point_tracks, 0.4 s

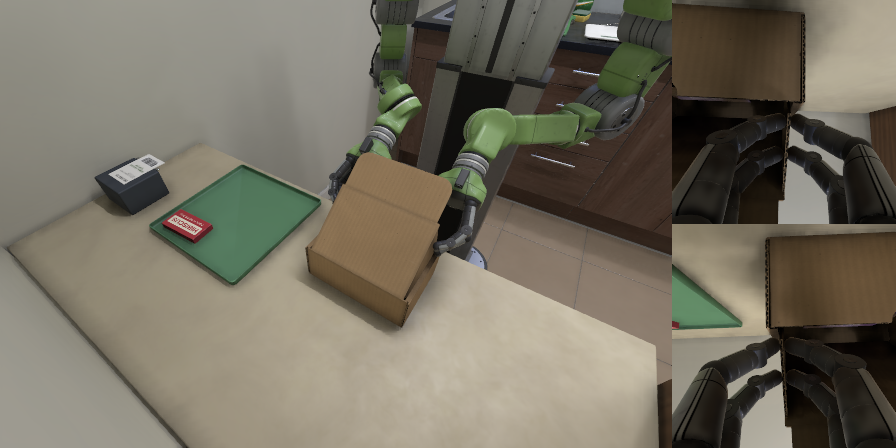R 16 -38 638, -49 86 -15, 82 39 -42, 3, tips 18 -10 146, 18 8 144, -18 9 145, -18 -9 145. L 174 37 557, -48 87 -15, 83 39 -39, 2, tips 18 12 145, 18 -6 145, -18 -8 144, -18 10 145. Base. Camera 542, -2 -70 -71
0: (370.1, 156.1, 0.655)
1: (338.4, 202.4, 0.642)
2: (347.5, 206.4, 0.633)
3: (0.018, -0.010, 0.146)
4: (0.018, 0.008, 0.144)
5: (-0.018, 0.009, 0.145)
6: (-0.018, -0.009, 0.145)
10: (459.2, 187.1, 0.575)
11: (437.4, 246.1, 0.553)
12: (425.6, 240.9, 0.561)
13: (0.018, 0.012, 0.145)
14: (0.018, -0.006, 0.145)
15: (-0.018, -0.008, 0.144)
16: (-0.018, 0.010, 0.145)
base: (0.000, 0.000, 0.000)

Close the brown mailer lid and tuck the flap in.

0: (379.4, 137.6, 0.651)
1: (344.9, 183.1, 0.644)
2: (360.9, 189.6, 0.628)
3: (0.018, -0.018, 0.146)
4: (0.018, 0.017, 0.146)
5: (-0.018, 0.018, 0.146)
6: (-0.018, -0.018, 0.146)
10: (474.2, 172.6, 0.566)
11: (454.4, 233.6, 0.547)
12: (438.0, 226.9, 0.559)
13: (0.018, 0.015, 0.145)
14: (0.018, -0.013, 0.145)
15: (-0.018, -0.013, 0.145)
16: (-0.018, 0.015, 0.145)
